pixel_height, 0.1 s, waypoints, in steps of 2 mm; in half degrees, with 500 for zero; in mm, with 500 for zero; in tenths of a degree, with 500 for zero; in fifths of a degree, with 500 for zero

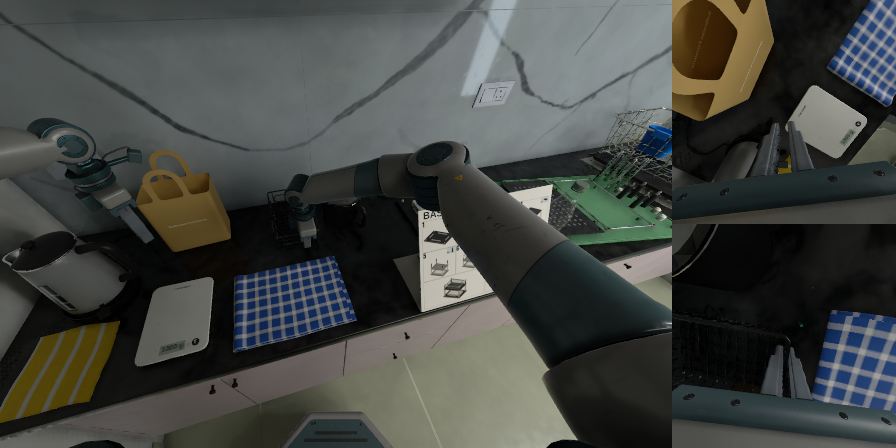R -100 652 536, -4 99 15, 27 15 -95, 5. L -495 474 414, 1 100 0, 82 0 -58, 14. Base. Head 0 46. Camera 1529, 0 72 69, 100 0 0

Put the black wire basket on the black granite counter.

R306241439500500500519 L143234528500501500520 B500500500 E499500
